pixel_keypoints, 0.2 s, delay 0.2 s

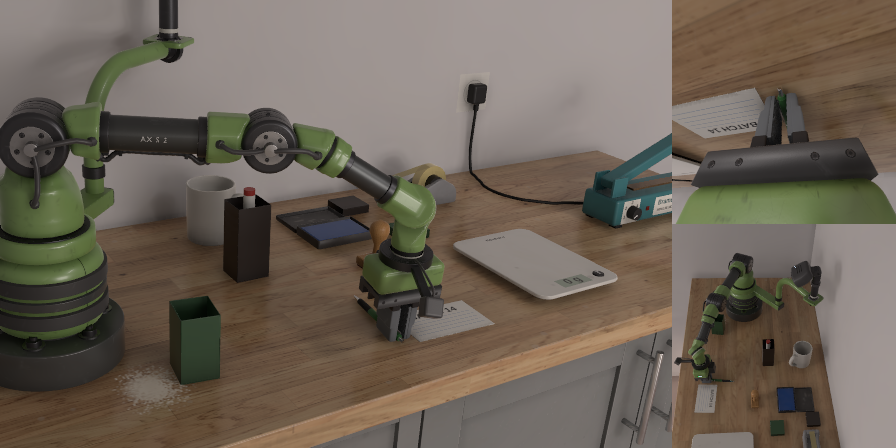R 78 136 1181, -11 88 46, -89 12 -43, 11. Camera 580, 6 -92 -38

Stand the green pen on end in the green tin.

R564481490559606480543609482
